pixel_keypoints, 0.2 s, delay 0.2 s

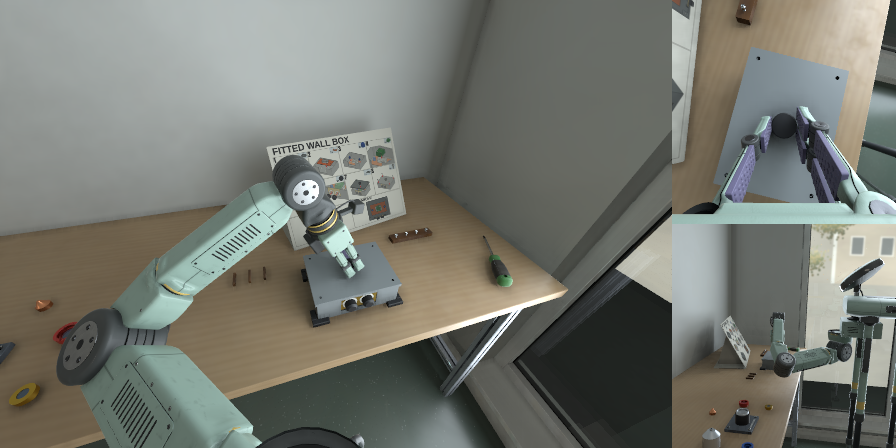R 28 86 544, 36 61 70, 50 52 -70, 31. Base. Head -16 37. Camera 491, 0 -79 -61

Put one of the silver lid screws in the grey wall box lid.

R492508501505542509519568493 B500500500 E500500
